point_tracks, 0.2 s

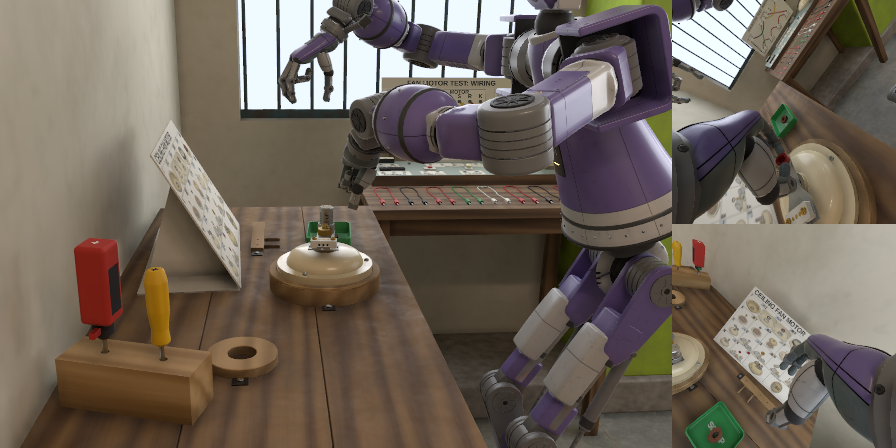R -58 -279 1525, -1 96 29, -95 9 -31, 62, tips 15 8 124, 24 85 125, 6 85 125, -10 40 66. L 28 -29 1308, -30 91 30, -6 29 -95, 6, tips 18 -32 106, 18 -60 108, 7 -45 62, -10 -43 56. Base. Camera 509, 1 -96 -29
0: (308.1, 38.5, 1.490)
1: (326.1, 94.6, 1.538)
2: (290.4, 95.8, 1.512)
3: (0.015, 0.008, 0.124)
4: (0.024, 0.085, 0.125)
5: (0.006, 0.085, 0.125)
6: (-0.010, 0.040, 0.066)
10: (370.2, 147.4, 1.273)
11: (349.9, 209.3, 1.296)
12: (350.4, 205.6, 1.321)
13: (0.018, -0.032, 0.106)
14: (0.018, -0.060, 0.108)
15: (0.007, -0.045, 0.062)
16: (-0.010, -0.043, 0.056)
base: (0.000, 0.000, 0.000)

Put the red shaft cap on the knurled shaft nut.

0: (308.1, 38.5, 1.490)
1: (326.1, 94.7, 1.538)
2: (290.2, 95.9, 1.512)
3: (0.015, 0.008, 0.125)
4: (0.024, 0.084, 0.125)
10: (369.9, 151.6, 1.275)
11: (349.6, 213.0, 1.301)
12: (350.0, 210.1, 1.320)
13: (0.018, -0.035, 0.104)
14: (0.019, -0.053, 0.105)
16: (-0.010, -0.042, 0.056)
